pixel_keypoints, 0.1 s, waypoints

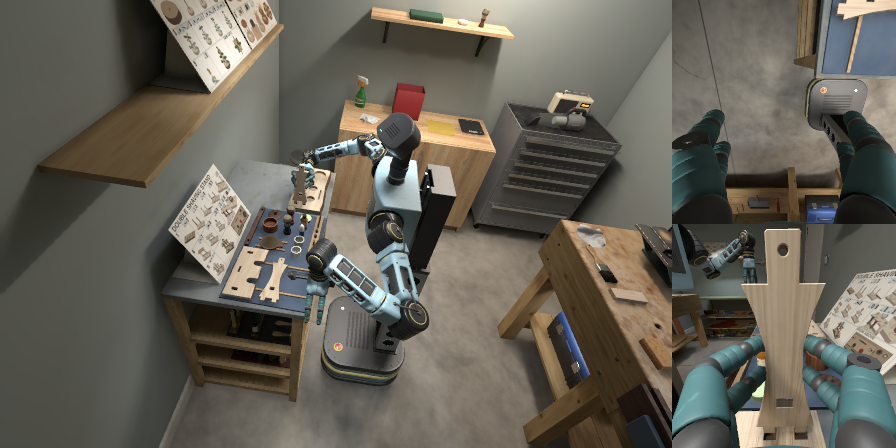R -164 -195 1678, -14 67 -73, -98 -18 3, 31, tips 18 -23 130, 19 24 130, -19 25 130, -19 -24 130. L -62 244 1119, -10 73 67, 11 -66 74, 112, tips 19 66 131, 19 -66 131, -19 -66 131, -19 66 131. Base. Camera 1155, 11 -73 -67

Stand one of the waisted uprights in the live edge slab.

R470417503468438503460437503t500521492i499463480m499462480r499537482 L482578500483589500476641500 B500500500
